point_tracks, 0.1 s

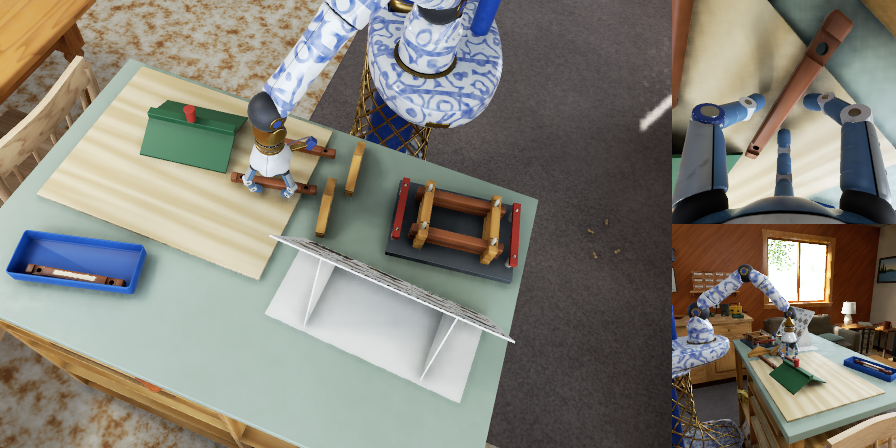R -143 -93 1195, -6 46 89, -15 87 -46, 51, tips 0 -33 146, 29 17 147, -29 17 147. Base. Camera 1022, 7 -50 -86
0: (269.9, 151.7, 1.089)
1: (275.5, 169.5, 1.212)
2: (269.1, 195.3, 1.179)
3: (0.000, -0.033, 0.146)
4: (0.029, 0.017, 0.147)
5: (-0.029, 0.017, 0.147)
base: (0.000, 0.000, 0.000)

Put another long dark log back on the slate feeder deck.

0: (270.0, 151.7, 1.093)
1: (275.5, 169.4, 1.216)
2: (269.1, 195.1, 1.183)
4: (0.028, 0.017, 0.147)
